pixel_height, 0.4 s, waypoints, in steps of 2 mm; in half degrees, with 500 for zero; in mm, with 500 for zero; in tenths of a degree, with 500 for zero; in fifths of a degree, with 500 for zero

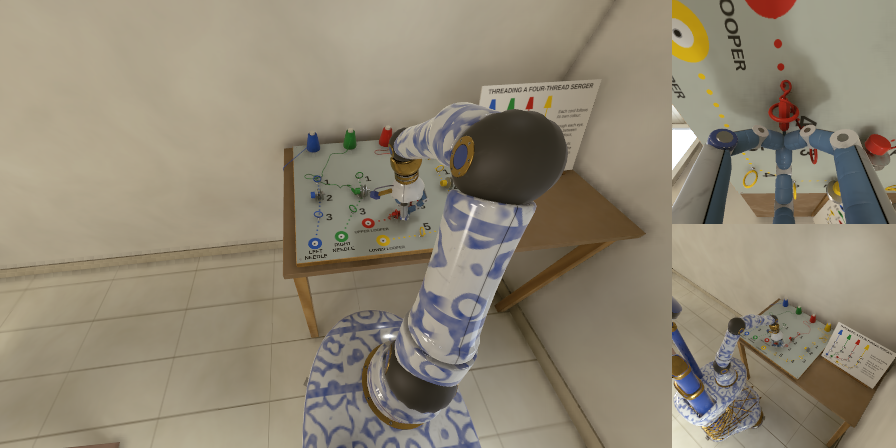R 223 561 496, 26 97 4, 36 -14 92, 0, tips 0 -8 133, 7 5 133, -7 4 132. Base. Head -6 51. Camera 1366, 0 78 62, 100 0 0

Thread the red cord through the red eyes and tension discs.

R404212401500500499500t500503498i498498498m503498498 B500500500 E501500
